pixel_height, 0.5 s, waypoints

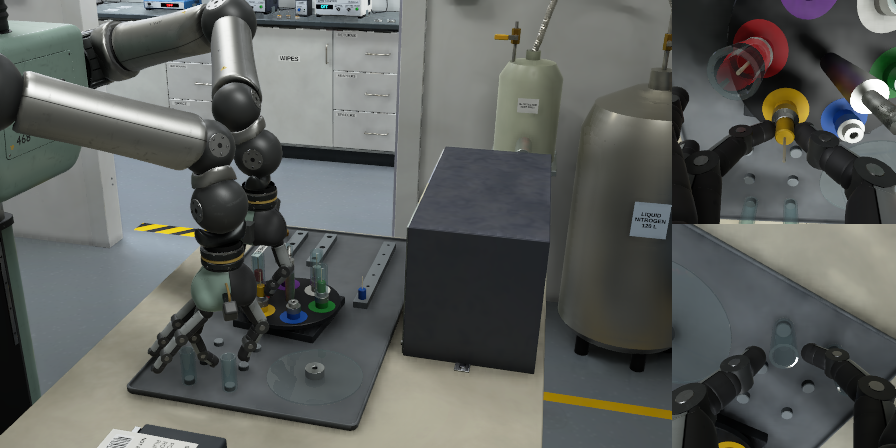R -157 604 957, 0 100 0, -95 0 -31, 27, tips 0 -24 145, 23 102 129, 0 21 147, -23 102 129. L -126 589 1142, -2 100 -1, 96 2 -29, 12, tips 0 16 144, 23 -78 145, 0 -14 146, -23 -77 145. Base. Camera 670, 0 38 92, 100 0 0

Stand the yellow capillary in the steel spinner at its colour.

R227358056500500500493t500504500i500501500m500497500r500501500 L259281088500500500518t500509500i500486492m500491500r500484491 B500500500
